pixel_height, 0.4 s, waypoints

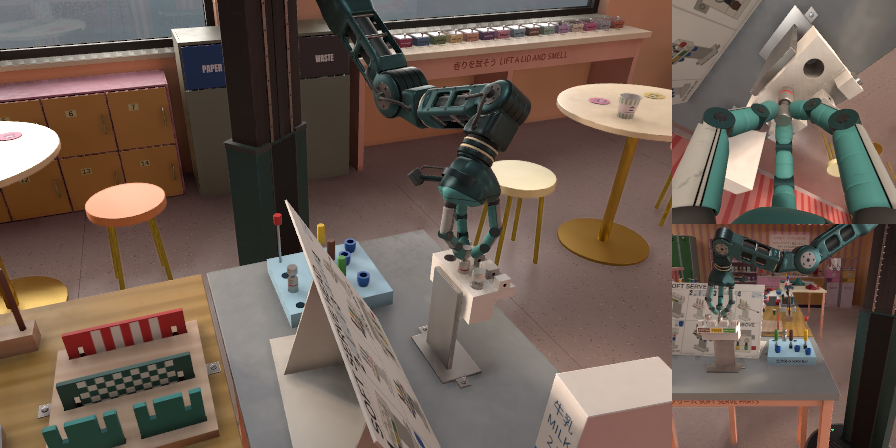R 222 505 758, 7 99 -13, 85 1 53, 11, tips 0 -15 152, 12 7 152, -11 7 152. Base. Camera 750, 0 52 86, 100 0 0

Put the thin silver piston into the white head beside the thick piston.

R464261215501500500499t501522487i473481478m526485481 B500500500
